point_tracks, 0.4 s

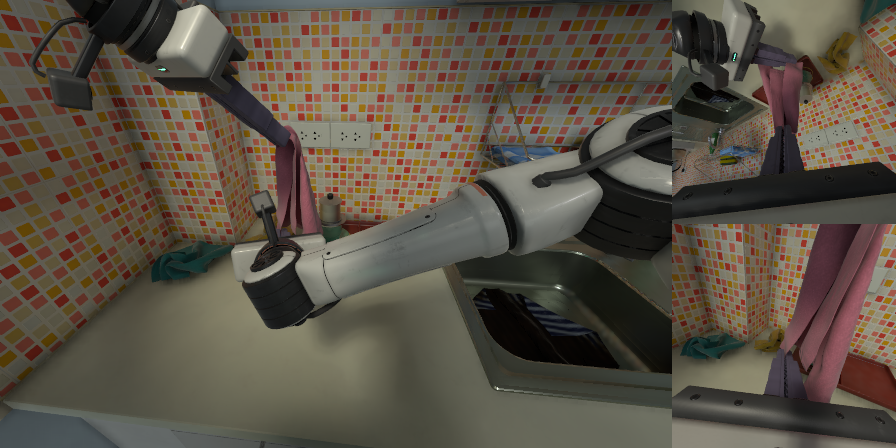R -112 23 495, -22 -16 96, 97 -12 20, 2. L -87 -133 362, 46 25 85, -79 -32 53, 3. Base. Head 6 31. Camera 453, 0 -85 -52
0: (280.8, 250.3, 0.379)
1: (275.1, 235.1, 0.492)
2: (285.9, 233.7, 0.497)
10: (202.6, 71.7, 0.261)
11: (272.0, 133.4, 0.368)
12: (282.0, 135.3, 0.356)
base: (0.000, 0.000, 0.000)
head: (0.101, 0.550)

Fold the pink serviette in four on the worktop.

0: (301.1, 243.9, 0.370)
1: (289.0, 233.2, 0.483)
2: (300.4, 231.5, 0.488)
10: (205.2, 74.7, 0.264)
11: (273.0, 135.9, 0.372)
12: (283.1, 138.0, 0.359)
